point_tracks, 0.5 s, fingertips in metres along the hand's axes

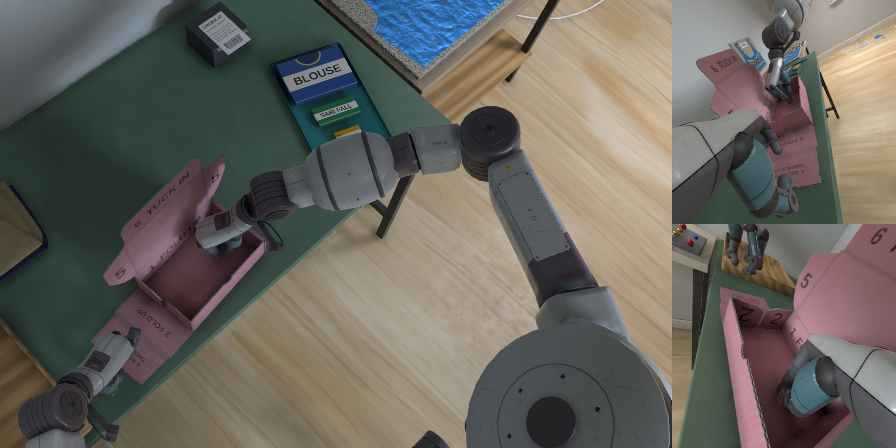R -266 61 1568, -12 40 91, -98 9 -17, 0, tips 19 50 152, 25 62 154, 9 56 79. L -431 284 1398, -7 28 96, -34 89 -29, 21, tips 24 -29 133, 25 -87 135, 8 -54 93. Base. Camera 1509, 11 -39 -91
0: (216.4, 229.6, 1.459)
1: (222.7, 249.5, 1.570)
2: (213.9, 250.4, 1.567)
3 thumb: (0.019, 0.050, 0.152)
4 index: (0.025, 0.062, 0.154)
5 middle: (0.009, 0.056, 0.079)
10: (108.7, 357.1, 1.284)
11: (118.6, 372.4, 1.392)
12: (127.3, 353.1, 1.404)
13 thumb: (0.024, -0.029, 0.133)
14 index: (0.025, -0.087, 0.135)
15 middle: (0.008, -0.054, 0.093)
base: (0.000, 0.000, 0.000)

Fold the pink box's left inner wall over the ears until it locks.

0: (217.6, 233.0, 1.478)
1: (224.5, 252.4, 1.589)
2: (215.7, 253.3, 1.586)
3 thumb: (0.025, 0.078, 0.140)
4 index: (0.031, 0.036, 0.140)
10: (114.9, 362.1, 1.353)
11: (123.2, 377.2, 1.461)
12: (131.6, 358.6, 1.474)
13 thumb: (0.024, -0.029, 0.134)
